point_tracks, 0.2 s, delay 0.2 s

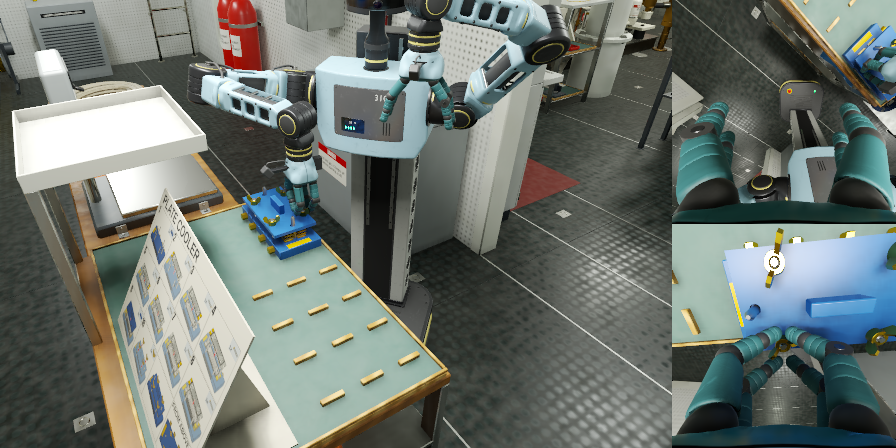R -81 -42 1149, 1 83 56, -44 -50 74, 2, tips 19 -10 131, 19 9 131, -19 10 131, -19 -9 131. L 167 -219 972, 2 82 57, -94 -18 28, 112, tips 19 66 131, 19 -66 131, -19 -66 131, -19 66 131. Base. Camera 710, -2 -83 -56
0: (298.7, 160.8, 1.081)
1: (303.2, 207.8, 1.141)
2: (299.6, 203.4, 1.157)
3: (0.019, -0.010, 0.131)
4: (0.019, 0.009, 0.131)
5: (-0.019, 0.010, 0.131)
6: (-0.019, -0.009, 0.131)
10: (421.9, 55.1, 0.904)
11: (385.3, 111.8, 0.990)
12: (449.4, 119.0, 0.953)
13: (0.019, 0.066, 0.131)
14: (0.019, -0.066, 0.131)
15: (-0.019, -0.066, 0.131)
16: (-0.019, 0.066, 0.131)
base: (0.000, 0.000, 0.000)

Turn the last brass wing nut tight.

0: (298.6, 160.9, 1.080)
1: (303.2, 208.5, 1.137)
2: (299.4, 202.7, 1.159)
4: (0.019, 0.015, 0.133)
6: (-0.019, -0.017, 0.133)
10: (422.1, 55.2, 0.904)
11: (385.4, 111.8, 0.990)
12: (449.5, 119.1, 0.953)
